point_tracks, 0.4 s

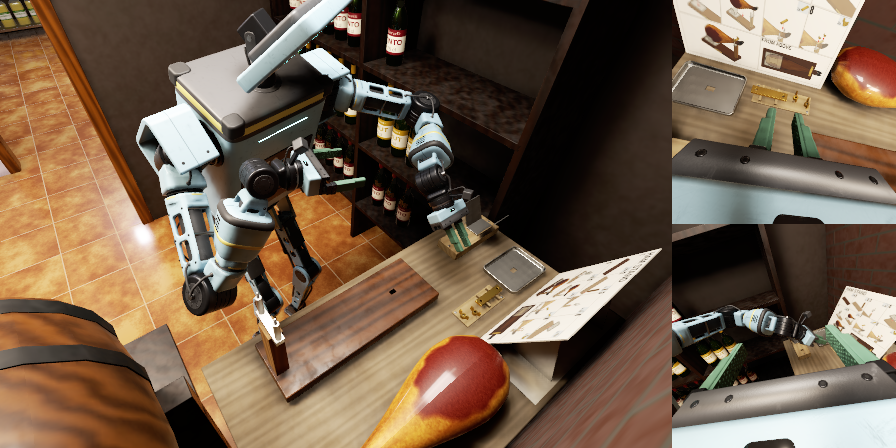R 27 -131 847, 89 -18 41, 42 66 -62, 110. L 362 60 1055, 44 90 4, -80 41 -44, 24. Base. Camera 942, 1 -71 -70
0: (297.8, 172.3, 0.798)
1: (334.8, 150.8, 0.888)
2: (359.6, 182.8, 0.807)
10: (443.6, 206.4, 1.051)
11: (456.7, 247.4, 1.045)
12: (466.5, 240.8, 1.065)
base: (0.000, 0.000, 0.000)

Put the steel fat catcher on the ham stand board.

0: (297.9, 172.4, 0.798)
1: (334.9, 150.9, 0.888)
2: (359.7, 182.8, 0.807)
10: (463.6, 214.4, 1.105)
11: (473.0, 253.9, 1.107)
12: (482.4, 247.8, 1.125)
